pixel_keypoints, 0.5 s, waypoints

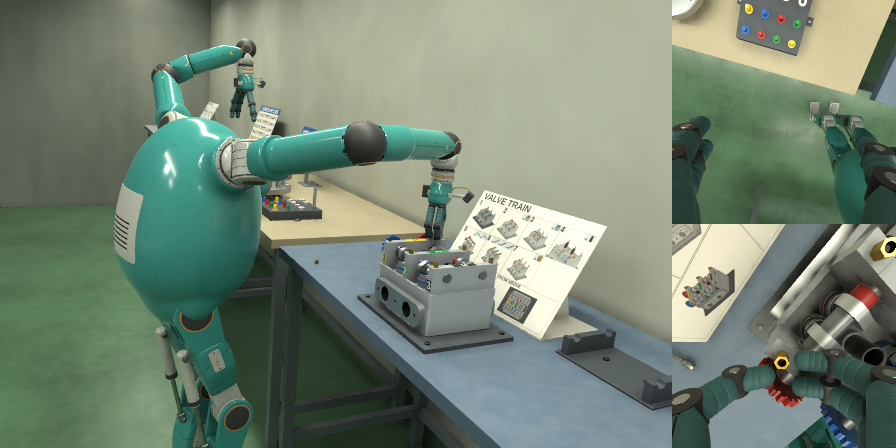R 256 35 1462, -7 97 24, -38 20 -91, 14, tips 0 -16 129, 12 16 131, -12 14 130. L -335 -394 2074, -7 97 24, 59 24 -77, 126, tips 0 75 145, 12 -74 147, -12 -74 147. Base. Camera 1400, 7 -97 -24

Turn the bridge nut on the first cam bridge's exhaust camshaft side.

R614451496609519494608522498t500501500i500499500m500501501 L409287500 B500500500
